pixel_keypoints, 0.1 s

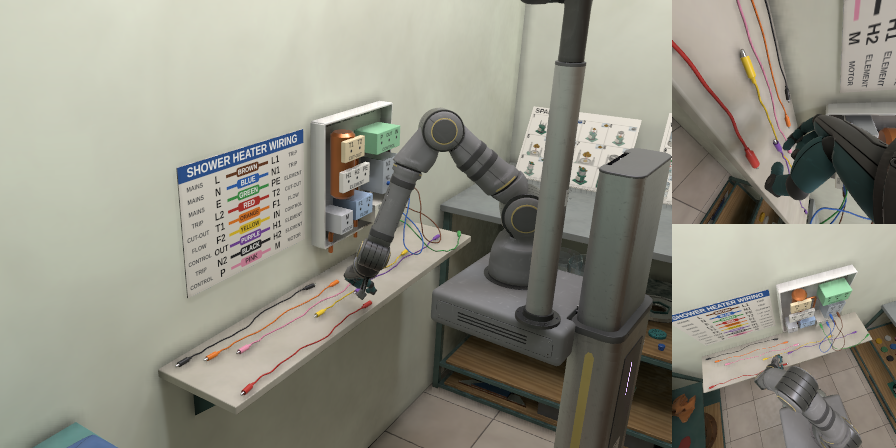R 73 167 1719, 38 62 68, -72 -26 64, 12, tips 14 22 91, 14 57 92, 5 36 62. Base. Camera 835, 1 -93 -37

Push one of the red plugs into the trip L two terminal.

R513558504536602503525595506t500500500i500500500m500500500 B500500500
